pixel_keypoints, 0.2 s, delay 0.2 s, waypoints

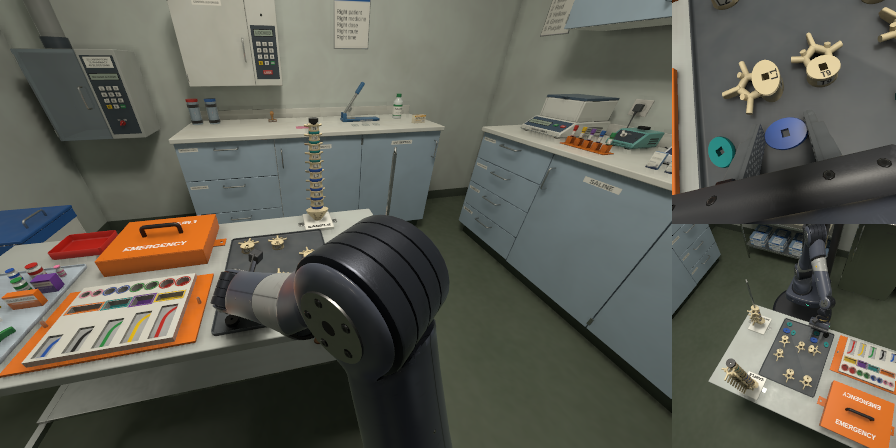R -206 191 671, -12 31 94, 98 -11 16, 44. Base. Head -12 32. Camera 540, 0 -85 -53

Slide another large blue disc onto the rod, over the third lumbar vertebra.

R411596486409603489431598487 B500500500
